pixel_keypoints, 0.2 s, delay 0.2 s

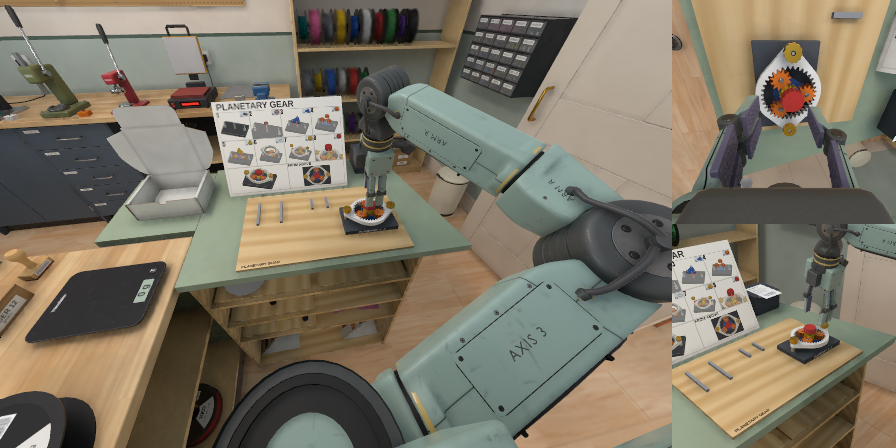R 92 -86 588, 4 56 83, -16 -81 56, 53. Camera 491, 0 -71 -70

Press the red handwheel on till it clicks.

R537404402538475441529428437
